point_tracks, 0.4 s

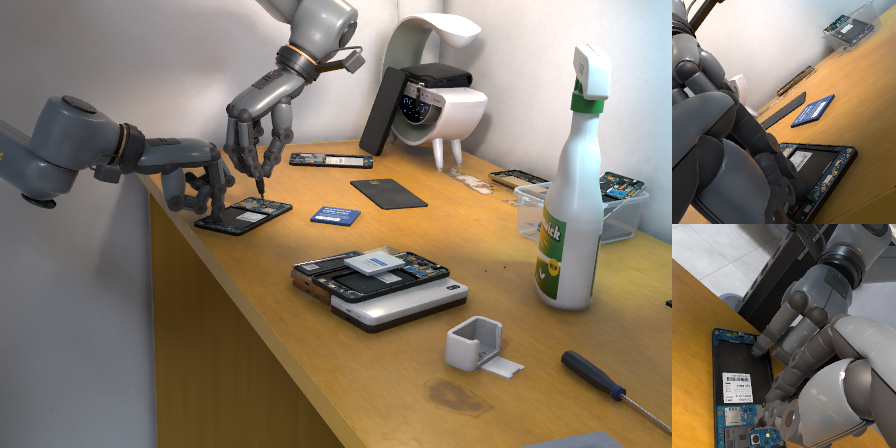R -104 -78 1186, -4 94 33, -88 12 -45, 0, tips 21 41 122, 24 53 124, 6 57 124, -14 43 56. L -156 -18 1146, 39 77 50, -79 56 -24, 0, tips 23 -44 81, 23 -39 120, 6 -44 75, -13 -40 67. Base. Camera 377, 4 -95 -32
0: (260.4, 79.6, 1.146)
1: (266.3, 166.0, 1.190)
2: (252.9, 167.3, 1.181)
3: (0.021, 0.041, 0.122)
4: (0.024, 0.053, 0.124)
5: (0.006, 0.057, 0.124)
6: (-0.014, 0.043, 0.056)
10: (174.0, 135.6, 1.086)
11: (211.8, 213.9, 1.144)
12: (224.2, 205.6, 1.149)
13: (0.023, -0.044, 0.081)
14: (0.023, -0.039, 0.120)
15: (0.006, -0.044, 0.075)
16: (-0.013, -0.040, 0.067)
base: (0.000, 0.000, 0.000)

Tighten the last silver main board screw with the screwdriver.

0: (261.5, 81.2, 1.147)
1: (267.2, 167.4, 1.191)
2: (253.8, 168.8, 1.182)
3: (0.018, 0.062, 0.112)
4: (0.024, 0.047, 0.122)
5: (0.006, 0.039, 0.113)
10: (174.7, 140.6, 1.090)
11: (211.5, 218.6, 1.147)
12: (223.9, 210.3, 1.152)
13: (0.023, -0.044, 0.080)
14: (0.023, -0.035, 0.118)
15: (0.006, -0.044, 0.076)
